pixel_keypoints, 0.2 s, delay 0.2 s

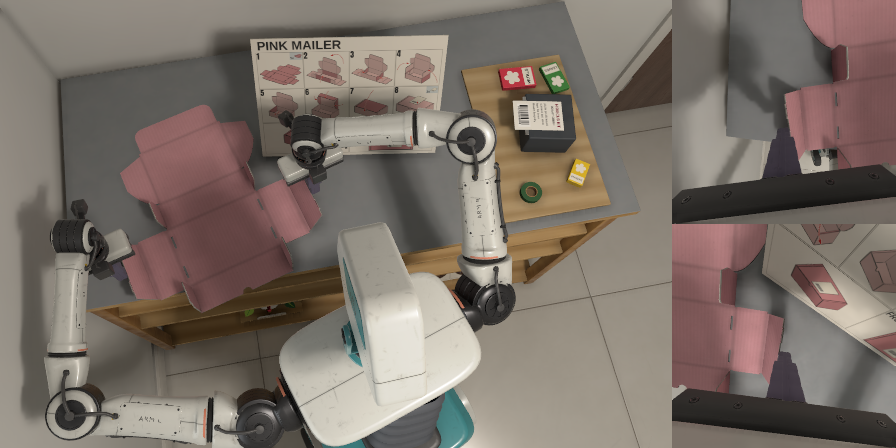R -51 -85 1403, 1 32 95, 90 -42 13, 0. L -468 107 1337, -1 33 95, 90 -41 15, 0. Base. Camera 1373, 0 -32 -95

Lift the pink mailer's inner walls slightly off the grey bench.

R486410518482445516493438517 L256561514282579513270587512 B500500500
